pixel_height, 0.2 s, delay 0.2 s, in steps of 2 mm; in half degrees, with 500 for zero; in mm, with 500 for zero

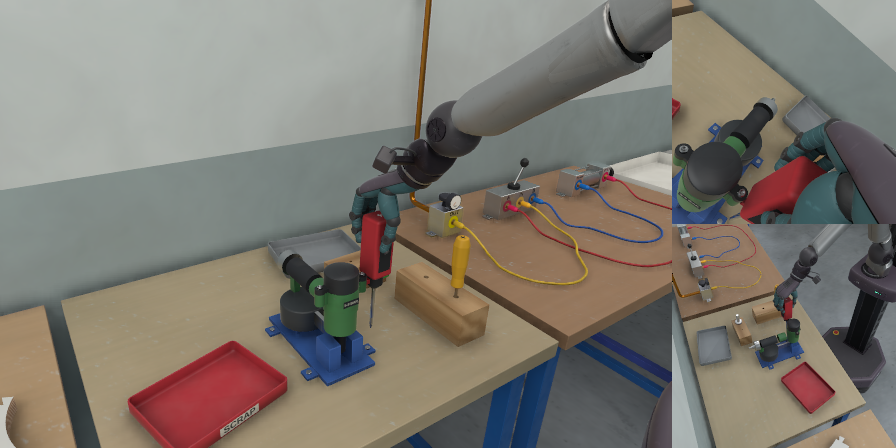R 68 378 749, -6 100 -5, -64 0 77, 36, tips 14 21 124, 21 72 126, 4 72 125, -13 72 122, -27 68 109. Camera 1455, 1 42 91, 100 -2 0

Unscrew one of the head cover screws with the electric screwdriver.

R380204568501500498485t502533489i500480495m500489497r500494499l500500500
